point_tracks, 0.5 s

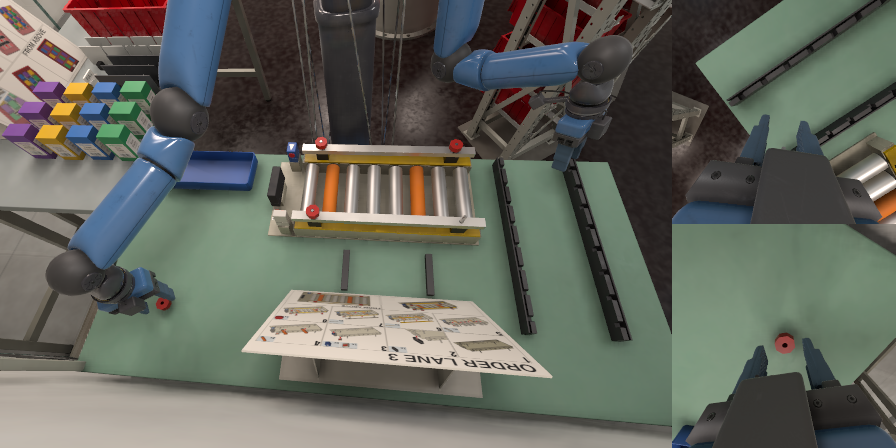R -413 176 706, 6 43 90, -88 45 -16, 52. L 529 -150 705, 26 62 74, -75 62 -25, 41. Base. Camera 730, -6 -43 -90
0: (119.3, 286.9, 0.598)
1: (170.5, 292.0, 0.711)
2: (140.3, 307.4, 0.700)
10: (582.6, 111.3, 0.616)
11: (557.7, 165.1, 0.698)
12: (572.5, 150.1, 0.713)
base: (0.000, 0.000, 0.000)

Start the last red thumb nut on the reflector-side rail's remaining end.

0: (129.0, 290.2, 0.624)
1: (176.8, 294.7, 0.737)
2: (147.7, 309.6, 0.726)
10: (582.6, 111.2, 0.616)
11: (557.7, 165.1, 0.698)
12: (572.5, 150.1, 0.713)
